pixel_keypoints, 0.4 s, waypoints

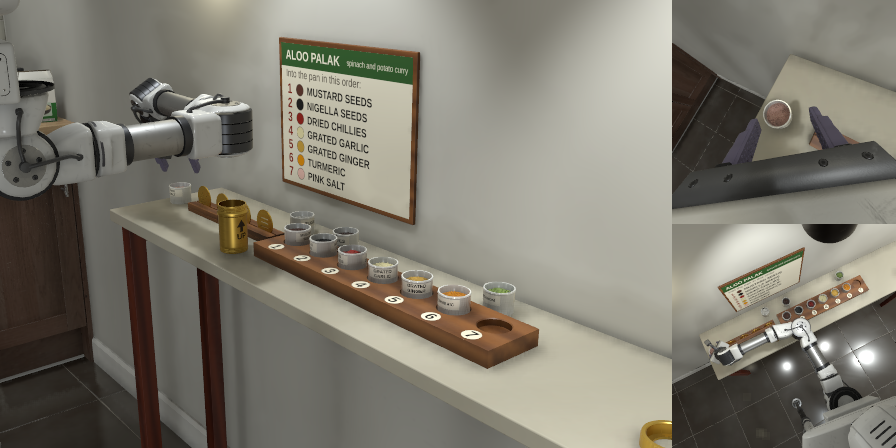R -360 -134 1862, 13 58 80, 98 6 -21, 68. Camera 536, 0 -95 -31

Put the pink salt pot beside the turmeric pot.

R327372511324422510359424512
